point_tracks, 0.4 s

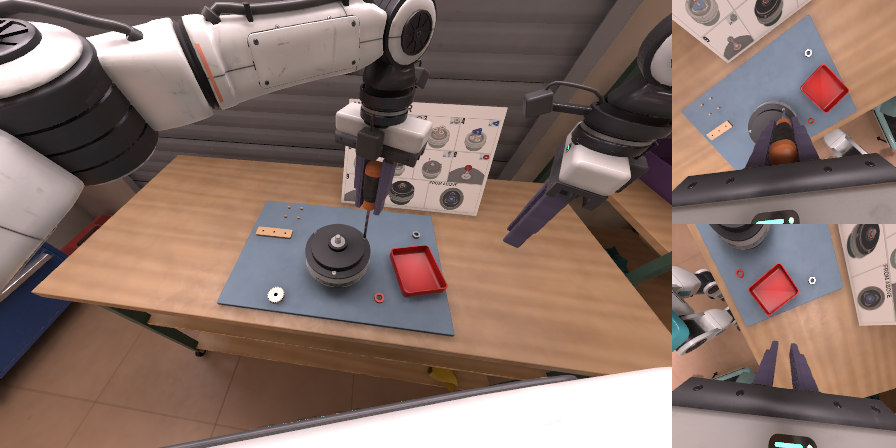R 311 15 385, 0 66 75, 61 -59 52, 22. L 65 -40 435, 0 65 76, 84 41 -35, 29. Base. Head -8 49. Camera 509, 0 -66 -75
0: (571.3, 174.5, 0.295)
1: (513.4, 239.6, 0.374)
2: (518.1, 224.7, 0.396)
10: (377.4, 145.5, 0.344)
11: (380.0, 207.0, 0.426)
12: (357.6, 197.6, 0.443)
base: (0.000, 0.000, 0.000)
head: (-0.143, 0.855)

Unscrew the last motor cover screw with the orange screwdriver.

0: (571.4, 174.2, 0.295)
1: (513.4, 239.4, 0.374)
2: (518.1, 224.5, 0.396)
10: (376.7, 144.4, 0.344)
11: (368.7, 204.8, 0.429)
12: (367.2, 197.7, 0.442)
